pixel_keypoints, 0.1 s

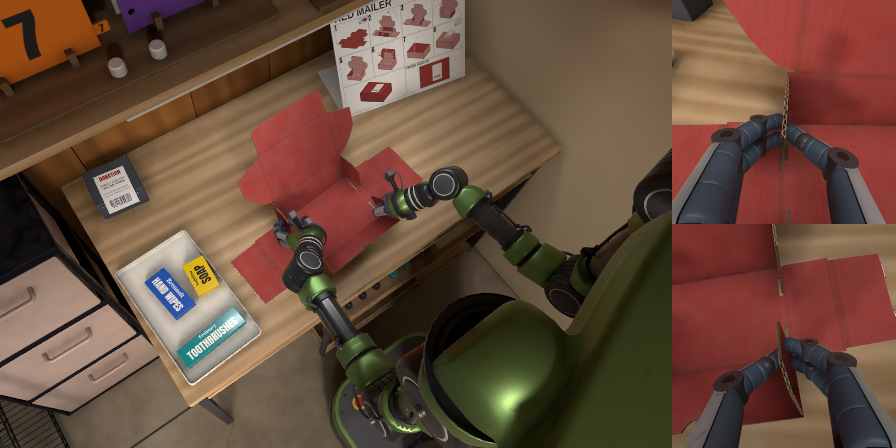R 119 -48 1375, -35 3 94, 79 -53 31, 0, tips 0 -4 144, 12 7 146, -12 12 147. L -127 2 1345, -50 -28 82, 80 -52 31, 0, tips 0 7 144, 12 -8 146, -12 -7 146. Base. Camera 2094, 8 -42 -90

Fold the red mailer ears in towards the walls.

R551445519537473518542467518t500525483i500480490m500475488 L471523503454499503447505503t500486493i500513495m500513494 B500500500
